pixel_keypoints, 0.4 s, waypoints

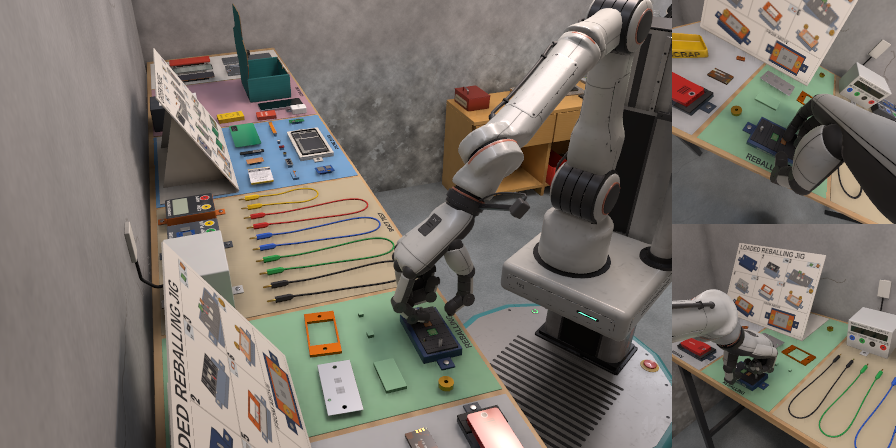R 174 161 1044, 18 91 38, -96 25 -15, 13, tips 24 43 155, 25 91 157, 9 62 105, -14 57 94, -30 56 84. Base. Camera 721, -4 -85 -53

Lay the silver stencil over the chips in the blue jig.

R587533477595617496574624493t500498500i500502500m500500500r500500500l500500500 B500500500
